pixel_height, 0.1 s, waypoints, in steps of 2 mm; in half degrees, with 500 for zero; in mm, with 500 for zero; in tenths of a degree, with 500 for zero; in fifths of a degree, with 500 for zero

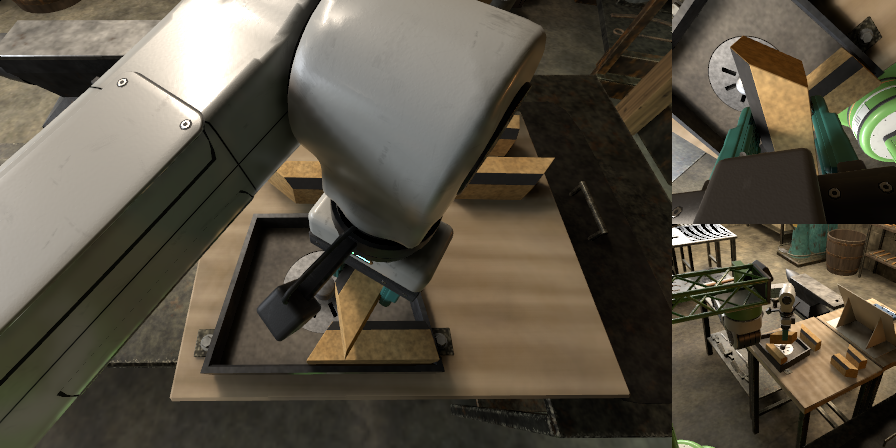R 31 316 105, 0 100 0, 85 1 -53, 48. Base. Head 6 62. Camera 1323, 0 88 47, 100 0 0

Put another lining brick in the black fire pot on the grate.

R348283505500519501490 B501500500 E498496
